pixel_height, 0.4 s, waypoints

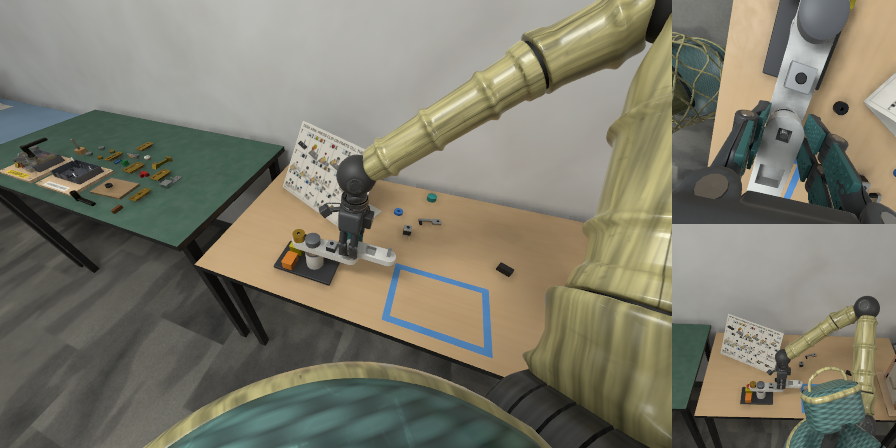R 42 540 457, -1 100 1, 34 0 94, 41. Base. Head -16 45. Camera 697, 0 71 71, 100 0 0

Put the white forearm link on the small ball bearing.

R350246148501502500491 B501500500 E501500
